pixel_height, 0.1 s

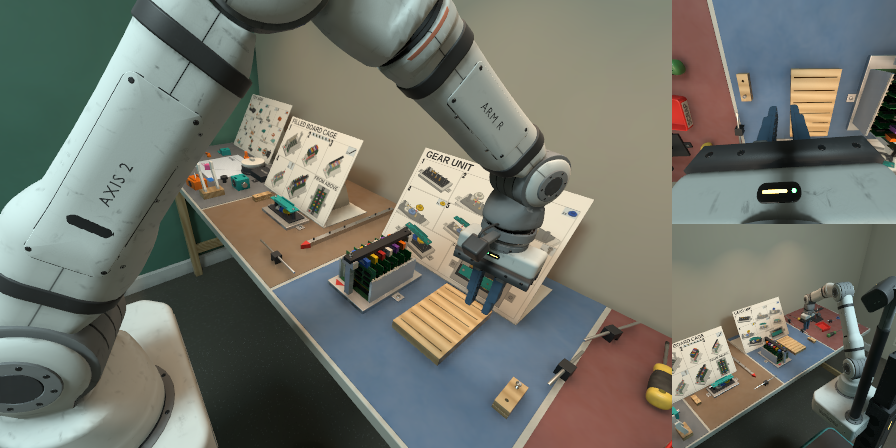R 250 360 373, -1 100 1, -68 -1 73, 18. Base. Camera 517, 2 51 86, 100 -3 0

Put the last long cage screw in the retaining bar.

R509315157500440499500 B500500500
